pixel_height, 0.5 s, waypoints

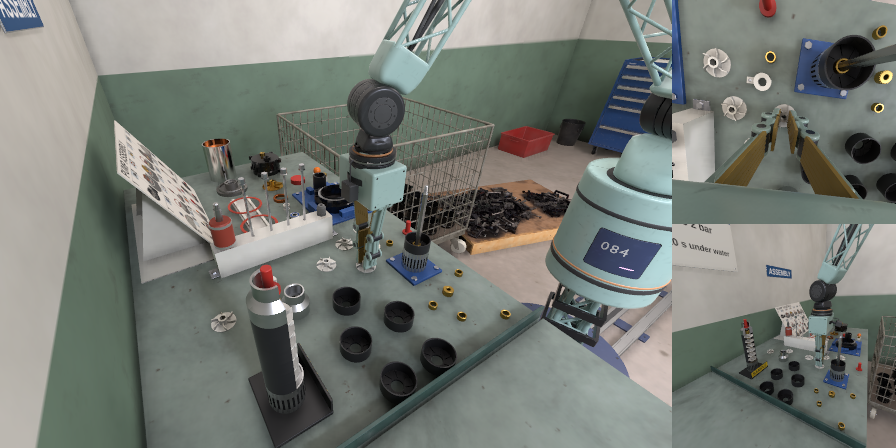R 68 476 583, 0 100 0, 52 0 -86, 16. Base. Camera 508, 0 55 83, 100 1 0

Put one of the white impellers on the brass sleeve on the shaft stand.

R385188210500494500493 B500500500
